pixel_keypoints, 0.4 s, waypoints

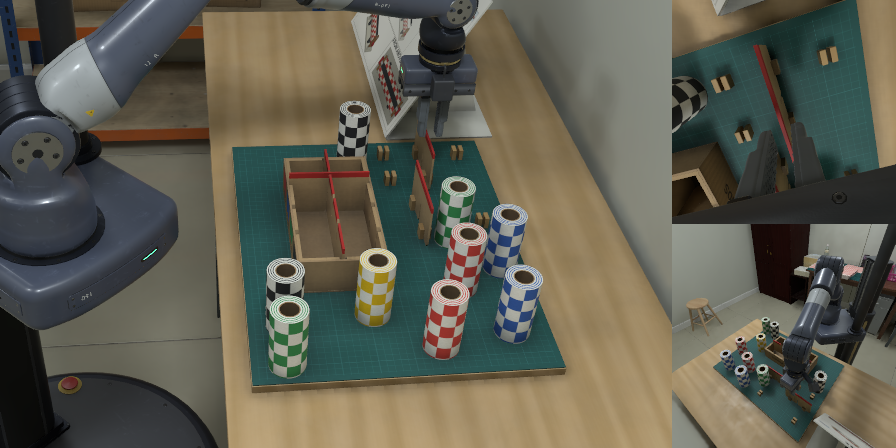R 149 -153 1605, -6 77 64, 99 -4 14, 16. Base. Camera 1861, 6 -77 -63

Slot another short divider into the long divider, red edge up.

R599289516 B500500500
